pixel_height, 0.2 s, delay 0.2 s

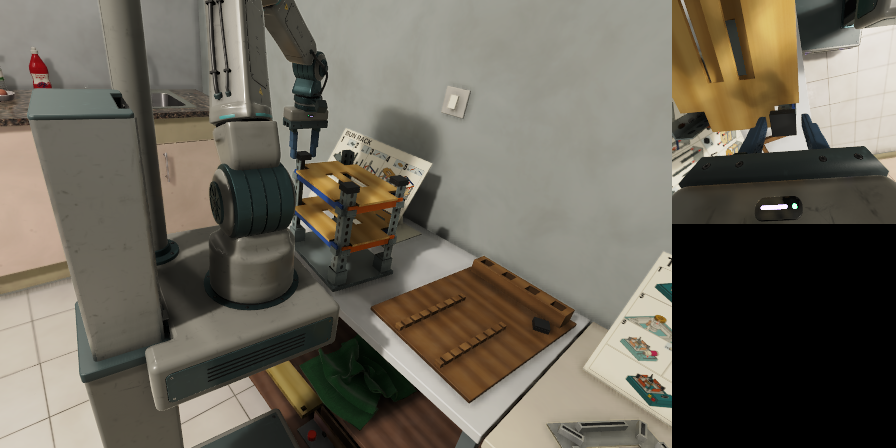R -54 317 994, 0 100 0, -85 0 -53, 49. Base. Camera 604, 5 47 88, 99 -11 0

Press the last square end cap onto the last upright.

R303147302500500500500 B500500500
